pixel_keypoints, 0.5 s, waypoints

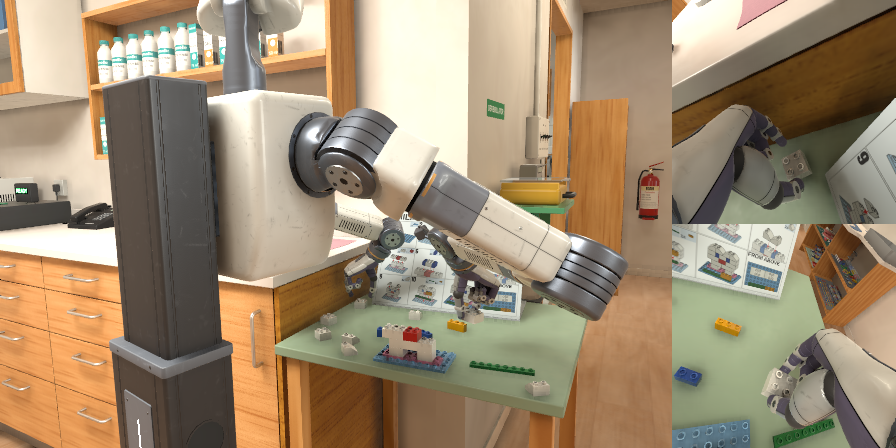R 293 194 1101, -6 96 27, 83 -10 55, 14, tips 15 26 124, 16 66 125, 7 44 64, -9 41 57, -21 41 52. L 73 205 1467, 8 95 29, 95 1 -31, 29, tips 15 -17 124, 15 -77 125, 6 -43 74, -10 -40 66, -22 -39 60. Base. Camera 447, -3 -99 -14

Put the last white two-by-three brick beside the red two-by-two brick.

R602570458591652452594647452t506542480i507459478m500500499r499502499l500502498 L521545500530602501517601499t500501500i500500500m500500500r500500500l500500500 B500500500
